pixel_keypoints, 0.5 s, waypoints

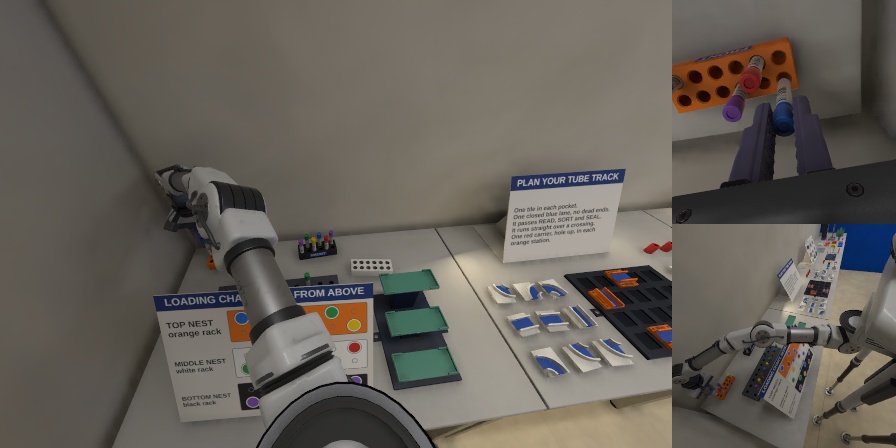R -428 51 764, -1 75 66, -98 11 -14, 15. Base. Camera 1464, 0 -74 -67

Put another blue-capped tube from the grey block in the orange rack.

R359491531376531527369533529 B500500500
